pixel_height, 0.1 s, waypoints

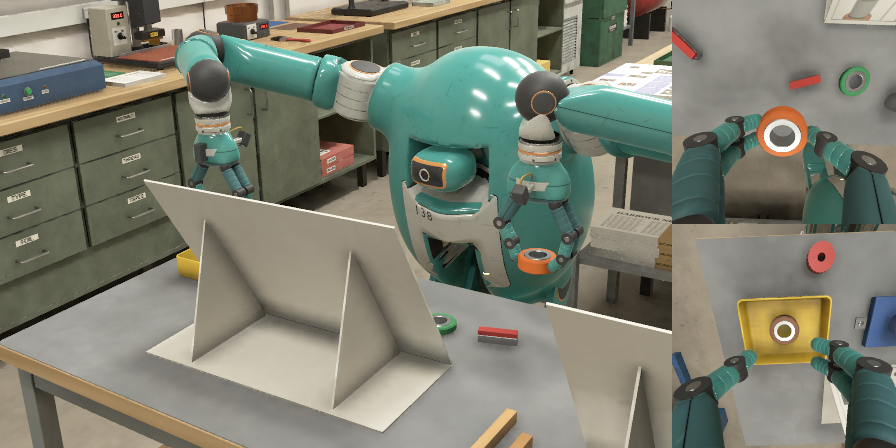R -229 517 1464, 0 100 -1, 82 -1 -57, 59, tips 0 -39 145, 12 37 146, -12 38 146. L 269 506 1175, 0 100 0, -82 0 58, 46, tips 0 31 145, 12 -31 146, -12 -32 146. Base. Camera 637, -2 35 94, 100 5 0

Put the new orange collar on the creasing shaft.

R221209120500501500501t500500500i500500500m500499500 L489233156500499500485t500468488i500525493m500528492 B499500500
